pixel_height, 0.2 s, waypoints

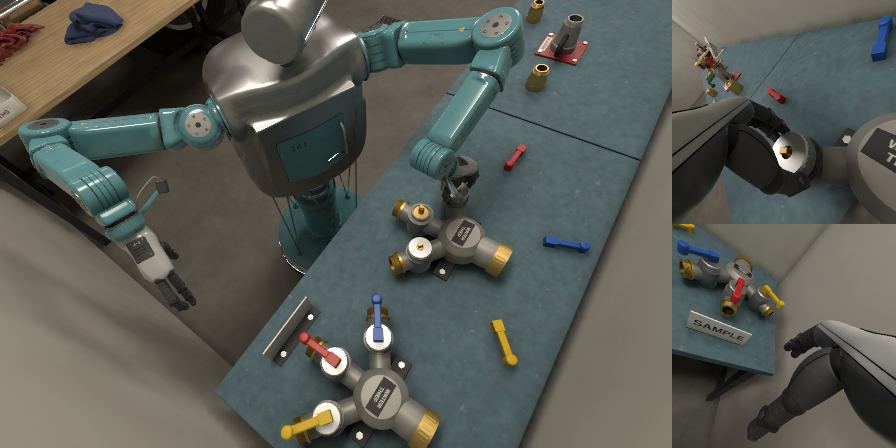R -397 636 261, 0 100 0, 47 0 -88, 96, tips 15 -12 123, 21 106 124, 4 106 125. L 217 776 524, 0 100 0, -79 0 -61, 53, tips 15 -12 125, 24 -80 125, 6 -80 125. Base. Camera 878, -11 86 50, 99 12 0

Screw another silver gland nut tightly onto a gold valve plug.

R180277242t500500500 L456190102500519500484t500487499i499506500m500505499 B500500500
